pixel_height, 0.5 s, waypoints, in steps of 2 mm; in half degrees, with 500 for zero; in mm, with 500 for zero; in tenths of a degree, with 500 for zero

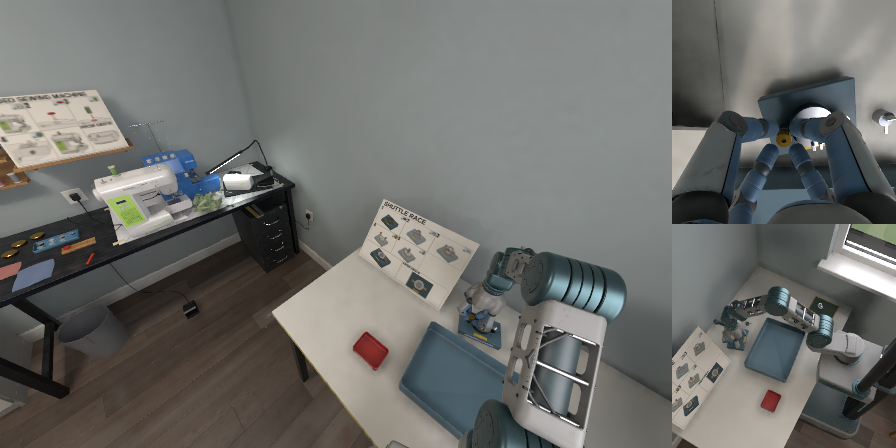R 486 749 421, 0 100 0, 6 0 -100, 26, tips 0 -23 157, 23 0 157, 0 22 158, -23 0 157. Base. Camera 1566, 0 62 78, 100 0 0

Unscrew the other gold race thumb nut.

R472315408500500500474t500509501i490500500m500492500r510500500
